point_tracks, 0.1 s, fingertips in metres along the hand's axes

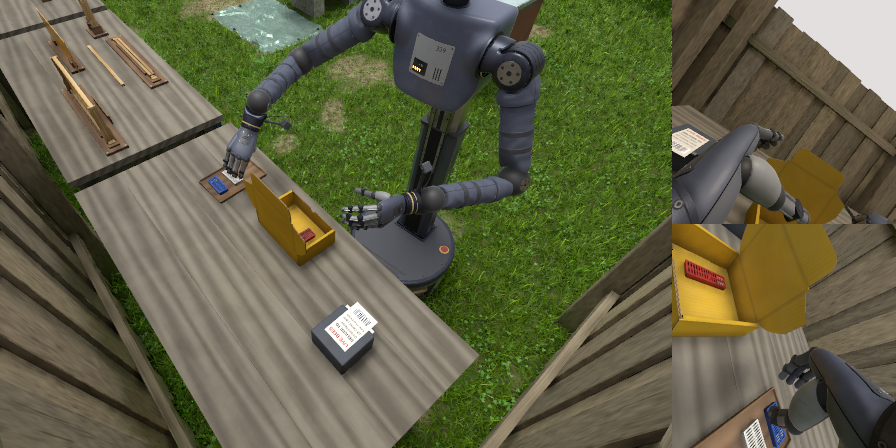R -303 -178 1256, -32 57 76, -20 74 -64, 40, tips 15 19 124, 21 74 126, 4 74 125, -12 75 122, -28 77 109. L 44 -61 1015, -95 -18 26, 32 -53 79, 96, tips 15 12 123, 21 -106 124, 4 -106 125, -13 -107 122, -28 -104 102. Base. Camera 1005, 1 -61 -79
0: (247.2, 141.3, 1.165)
1: (244.9, 162.4, 1.275)
2: (238.3, 174.4, 1.237)
3 thumb: (0.015, 0.019, 0.124)
4 index: (0.021, 0.074, 0.126)
5 middle: (0.004, 0.074, 0.125)
6 ring: (-0.012, 0.075, 0.122)
7 little: (-0.028, 0.077, 0.109)
10: (396.9, 207.8, 0.984)
11: (357.8, 189.8, 1.061)
12: (345.0, 211.0, 0.970)
13 thumb: (0.015, 0.012, 0.123)
14 index: (0.021, -0.106, 0.124)
15 middle: (0.004, -0.106, 0.125)
16 ring: (-0.013, -0.107, 0.122)
17 little: (-0.028, -0.104, 0.102)
base: (0.000, 0.000, 0.000)

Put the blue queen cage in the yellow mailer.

0: (231.1, 146.0, 1.169)
1: (234.4, 164.5, 1.285)
2: (221.7, 174.6, 1.251)
3 thumb: (0.015, 0.019, 0.125)
5 middle: (0.004, 0.075, 0.125)
10: (396.9, 208.1, 0.984)
11: (357.7, 190.0, 1.061)
12: (345.0, 211.3, 0.970)
